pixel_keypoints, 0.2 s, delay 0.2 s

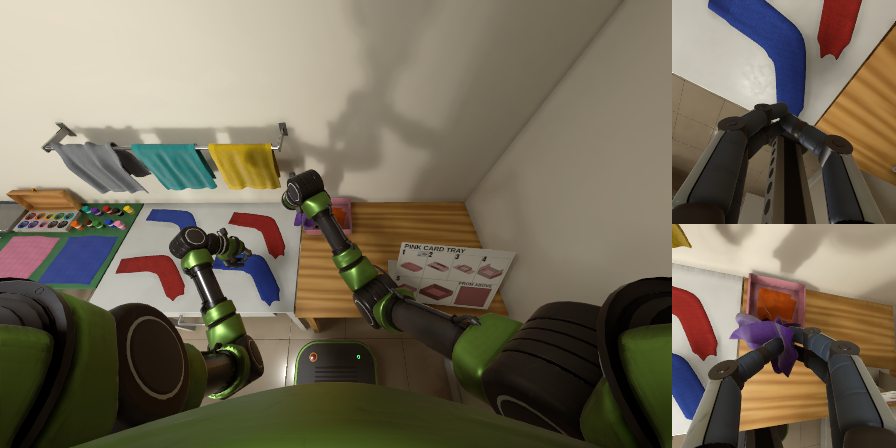R -99 -80 819, 21 -1 98, 94 -28 -21, 0, tips 0 -7 142, 12 9 145, -12 10 145. L -351 138 834, -2 50 87, 91 -35 23, 0, tips 0 4 144, 12 -4 146, -12 -4 146. Base. Head 0 57. Camera 1020, 0 -54 -84

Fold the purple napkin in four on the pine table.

R459457498467466499473467500t500513493i500489495m500487494 L393535500t500499500i500501500m500501500 B500500500
